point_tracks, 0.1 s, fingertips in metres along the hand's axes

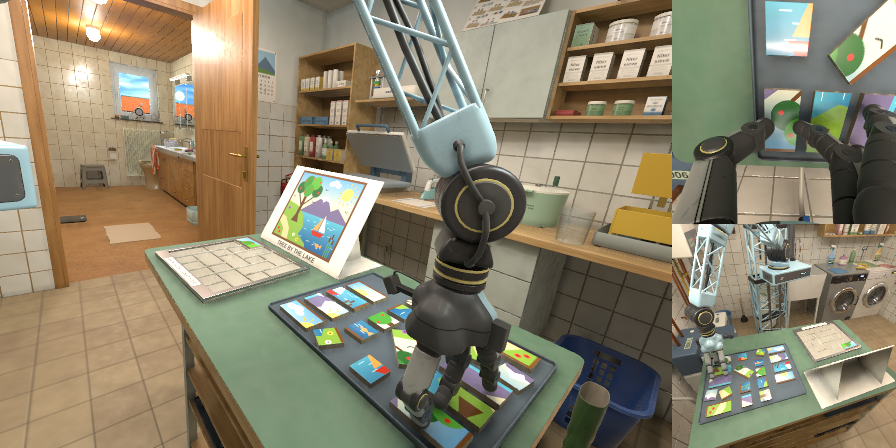R 130 239 415, -9 96 26, 76 -10 64, 23, tips 0 -25 176, 30 106 171, 0 22 178, -30 106 171. Base. Camera 363, 8 -96 -26
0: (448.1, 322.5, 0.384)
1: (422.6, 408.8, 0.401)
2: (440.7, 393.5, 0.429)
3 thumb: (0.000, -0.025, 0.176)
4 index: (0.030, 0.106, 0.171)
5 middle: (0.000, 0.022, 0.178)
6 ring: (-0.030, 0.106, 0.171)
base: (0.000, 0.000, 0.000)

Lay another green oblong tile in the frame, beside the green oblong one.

0: (449.0, 313.6, 0.382)
1: (426.7, 398.1, 0.404)
2: (438.5, 388.5, 0.422)
3 thumb: (0.000, -0.017, 0.174)
4 index: (0.030, 0.100, 0.174)
5 middle: (0.000, 0.009, 0.174)
6 ring: (-0.030, 0.100, 0.174)
